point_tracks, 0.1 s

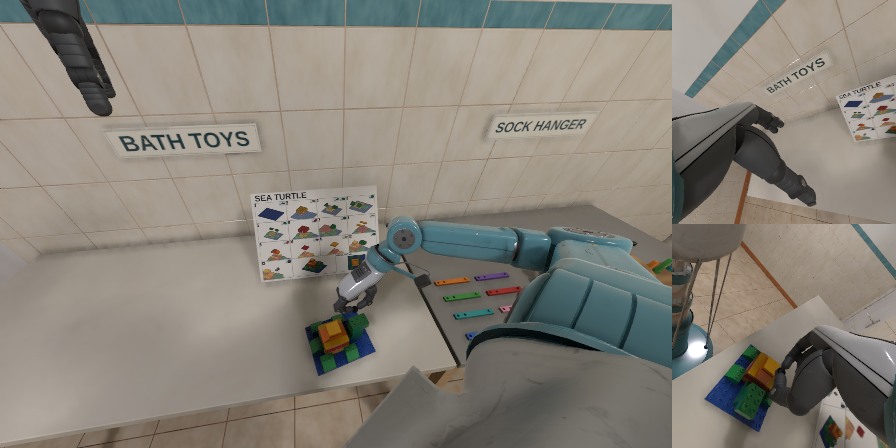R 43 204 537, 0 79 61, -94 20 -26, 3, tips 18 33 107, 18 59 108, 6 44 63. L -246 -135 232, 0 79 62, 63 48 -61, 96, tips 15 12 123, 21 -106 124, 4 -106 125. Base. Camera 634, 0 -79 -62
0: (355.8, 275.7, 0.464)
1: (357.3, 306.7, 0.540)
2: (348.2, 309.6, 0.534)
3: (0.018, 0.033, 0.107)
4: (0.018, 0.059, 0.108)
5: (0.006, 0.044, 0.063)
10: (-15.6, -103.9, 0.157)
11: (95.7, 100.0, 0.196)
12: (97.6, 86.2, 0.267)
13: (0.015, 0.012, 0.123)
14: (0.021, -0.106, 0.124)
15: (0.004, -0.106, 0.125)
base: (0.000, 0.000, 0.000)

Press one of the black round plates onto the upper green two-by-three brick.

0: (362.1, 286.1, 0.498)
1: (362.4, 313.5, 0.575)
2: (355.2, 316.2, 0.570)
3: (0.017, 0.038, 0.104)
4: (0.019, 0.054, 0.106)
5: (0.006, 0.045, 0.063)
10: (-15.3, -103.7, 0.158)
11: (95.6, 100.1, 0.196)
12: (97.5, 86.2, 0.267)
